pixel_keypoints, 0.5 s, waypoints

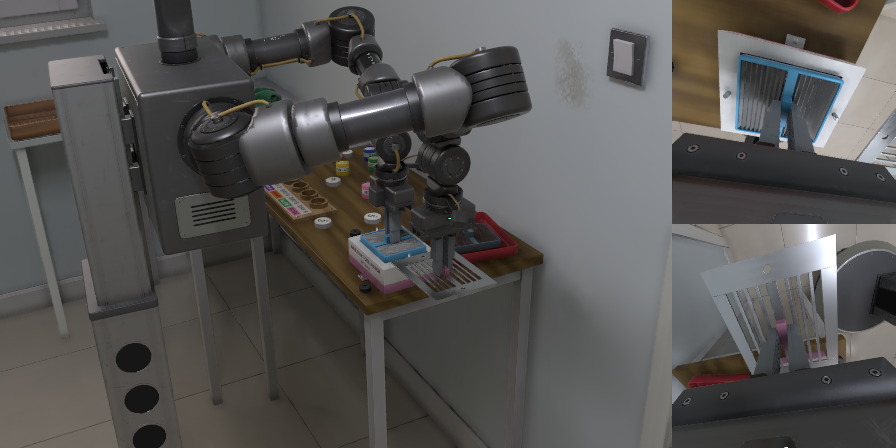R 198 77 1457, 5 90 43, -91 22 -36, 11. L 118 23 1628, 5 90 43, 41 37 -83, 10. Base. Camera 1592, -5 -90 -43

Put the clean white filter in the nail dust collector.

R605472500611557499599562501 L554448505559530507553524503 B500500500
